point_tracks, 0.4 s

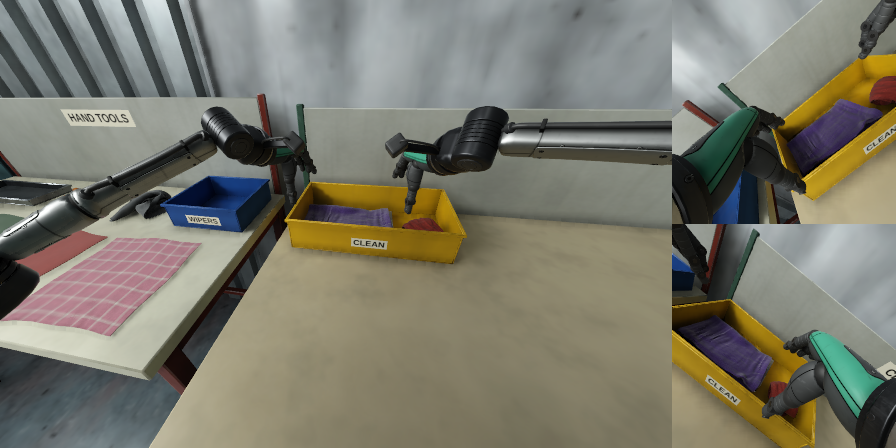R 153 -79 512, -8 59 80, -4 -80 59, 96, tips 15 -9 124, 21 101 126, 4 104 126, -13 104 122, -28 101 104. L -81 -99 545, 19 61 77, -33 78 -54, 96, tips 15 9 124, 21 -101 126, 4 -104 126, -12 -102 121, -27 -100 105. Base. Head 6 24. Camera 1266, -2 -83 -56
0: (422.8, 142.2, 0.416)
1: (408.0, 207.9, 0.478)
2: (396.9, 171.5, 0.547)
3: (0.015, -0.009, 0.124)
4: (0.021, 0.101, 0.126)
5: (0.004, 0.104, 0.126)
6: (-0.013, 0.104, 0.122)
7: (-0.028, 0.101, 0.104)
10: (283.8, 137.8, 0.453)
11: (291.3, 199.6, 0.514)
12: (311.1, 167.1, 0.576)
13: (0.015, 0.009, 0.124)
14: (0.021, -0.101, 0.126)
15: (0.004, -0.104, 0.126)
16: (-0.012, -0.102, 0.121)
17: (-0.027, -0.100, 0.105)
base: (0.000, 0.000, 0.000)
head: (0.098, 0.421)

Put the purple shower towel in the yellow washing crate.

0: (452.9, 143.1, 0.363)
1: (430.8, 214.8, 0.433)
2: (415.8, 171.6, 0.495)
3: (0.015, -0.012, 0.123)
4: (0.021, 0.106, 0.124)
5: (0.004, 0.106, 0.125)
6: (-0.012, 0.107, 0.122)
7: (-0.028, 0.104, 0.102)
10: (270.7, 138.0, 0.402)
11: (283.0, 204.6, 0.471)
12: (304.5, 166.3, 0.527)
13: (0.015, 0.013, 0.123)
14: (0.021, -0.106, 0.124)
15: (0.004, -0.106, 0.125)
16: (-0.012, -0.107, 0.122)
17: (-0.028, -0.104, 0.102)
